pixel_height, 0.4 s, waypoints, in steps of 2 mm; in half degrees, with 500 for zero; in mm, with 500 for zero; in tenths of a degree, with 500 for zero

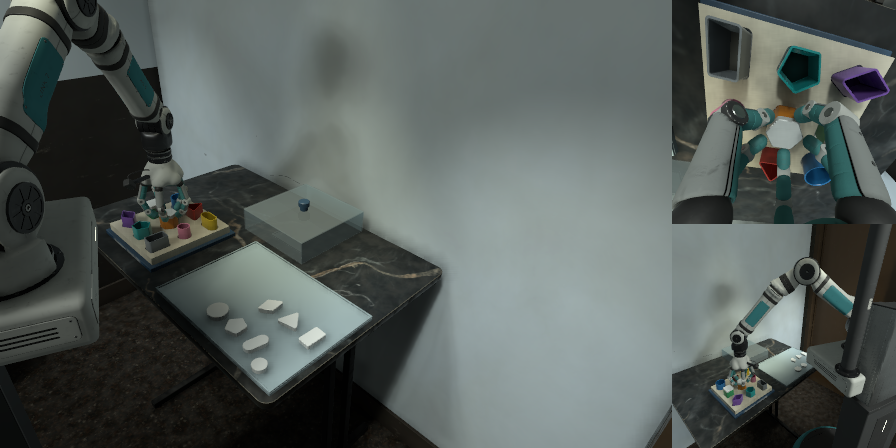R -426 629 1087, -2 100 0, -9 0 100, 47, tips 0 -31 147, 31 -10 147, 20 27 147, -18 25 146, -28 -10 146. Base. Camera 1455, 2 51 86, 100 -4 0

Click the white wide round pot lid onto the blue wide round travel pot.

R169206429499500498508t500496500i502500500m502502500r497504501l494499501 B500500500
